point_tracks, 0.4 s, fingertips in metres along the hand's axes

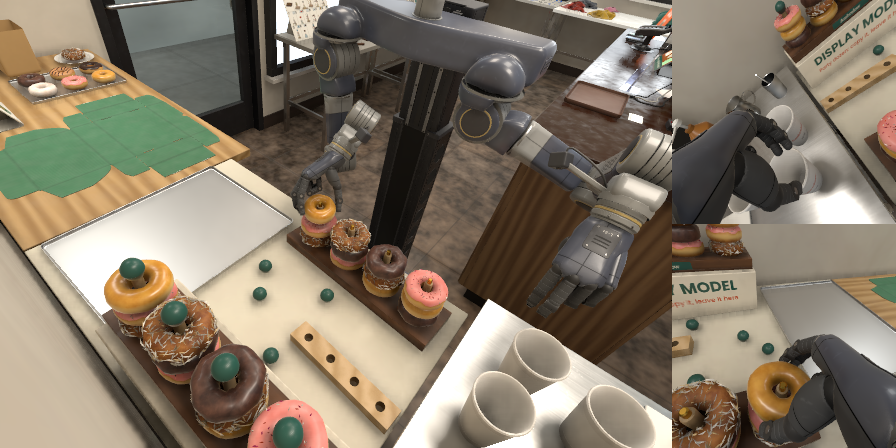R -40 -39 859, 2 97 24, -98 7 -21, 74, tips 15 1 124, 24 90 126, 7 91 126, -10 42 57, -22 41 52. L 330 110 560, -10 72 68, 65 -48 60, 39, tips 15 -20 125, 24 -74 125, 6 -74 125, -10 -40 66, -21 -39 59. Base. Camera 689, 9 -72 -68
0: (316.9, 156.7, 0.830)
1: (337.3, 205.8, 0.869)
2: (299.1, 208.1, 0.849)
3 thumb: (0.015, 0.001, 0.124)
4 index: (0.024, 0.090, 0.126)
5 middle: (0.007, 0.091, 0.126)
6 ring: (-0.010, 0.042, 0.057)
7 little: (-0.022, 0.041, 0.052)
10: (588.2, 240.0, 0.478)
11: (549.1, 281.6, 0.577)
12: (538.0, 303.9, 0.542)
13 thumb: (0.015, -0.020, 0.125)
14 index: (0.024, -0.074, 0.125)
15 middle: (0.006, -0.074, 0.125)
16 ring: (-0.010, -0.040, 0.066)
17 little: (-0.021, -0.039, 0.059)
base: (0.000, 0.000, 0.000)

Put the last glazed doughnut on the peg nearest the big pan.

0: (316.9, 161.5, 0.839)
1: (334.0, 210.0, 0.876)
2: (302.5, 212.1, 0.860)
3 thumb: (0.015, 0.009, 0.125)
4 index: (0.024, 0.086, 0.126)
5 middle: (0.007, 0.087, 0.125)
6 ring: (-0.011, 0.043, 0.057)
7 little: (-0.021, 0.041, 0.052)
10: (588.3, 240.1, 0.478)
11: (549.3, 281.7, 0.577)
12: (538.2, 304.1, 0.542)
17 little: (-0.022, -0.039, 0.059)
